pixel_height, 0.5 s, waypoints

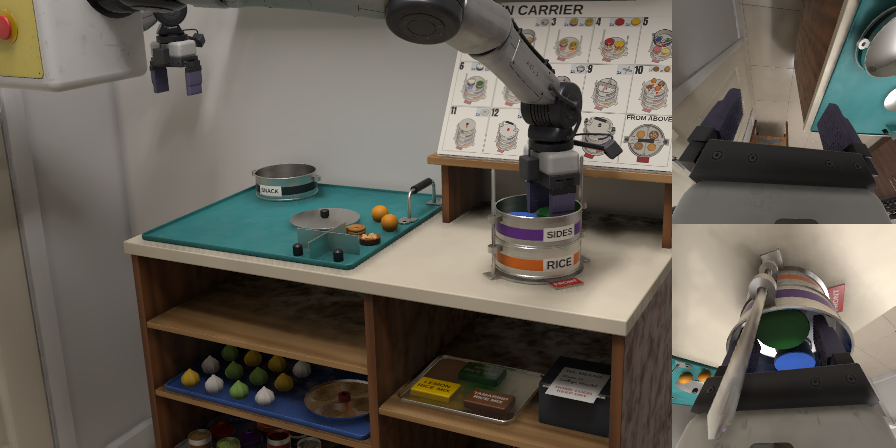R 323 435 1423, 0 100 0, 25 0 -97, 66. L -371 293 2042, 0 100 0, 80 0 -60, 94. Base. Camera 532, -2 29 96, 100 5 0

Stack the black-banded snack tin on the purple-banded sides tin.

R534181141501500500493 L176087238 B500500500
